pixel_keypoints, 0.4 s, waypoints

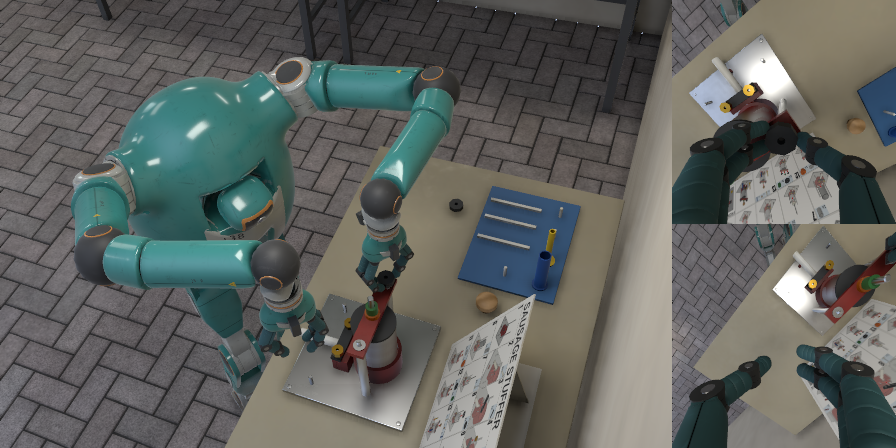R -67 205 1286, 9 62 78, 92 -34 17, 27, tips 0 -22 145, 12 22 147, -12 21 147. L 101 104 1512, 10 63 77, 86 -44 25, 27, tips 0 21 145, 12 -24 146, -12 -22 147. Base. Camera 1463, -10 -63 -77

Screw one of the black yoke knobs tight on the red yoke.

R450622500446687500473670500t500500500i500500500m500501500 L547523499557582491542575506t500492497i500508498m500507498
